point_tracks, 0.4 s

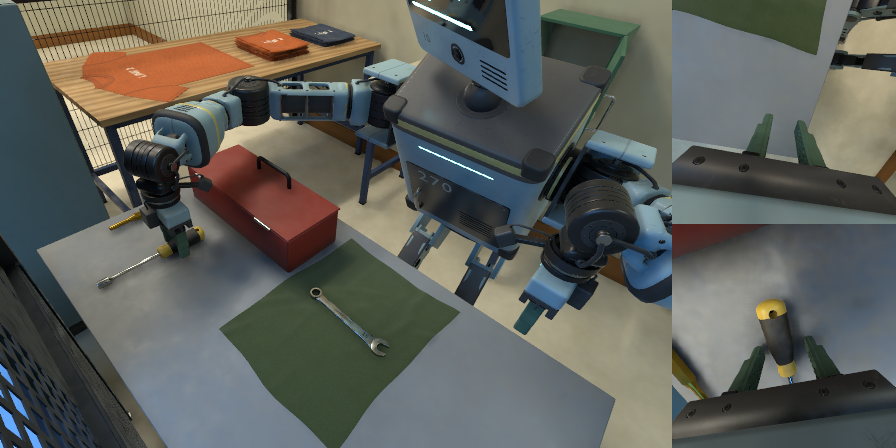R -349 43 814, -7 75 65, 71 50 -50, 56. L 302 147 585, -7 75 66, 69 -44 57, 32. Base. Camera 610, 7 -75 -66
0: (162.7, 198.9, 0.736)
1: (167.0, 233.7, 0.833)
2: (184.4, 252.0, 0.795)
10: (563.4, 265.2, 0.506)
11: (533.8, 307.1, 0.600)
12: (520.8, 326.4, 0.571)
base: (0.000, 0.000, 0.000)

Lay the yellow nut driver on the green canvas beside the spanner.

0: (162.8, 198.9, 0.736)
1: (172.1, 239.1, 0.822)
2: (178.9, 246.2, 0.807)
10: (563.5, 265.1, 0.506)
11: (533.9, 307.1, 0.600)
12: (520.8, 326.4, 0.570)
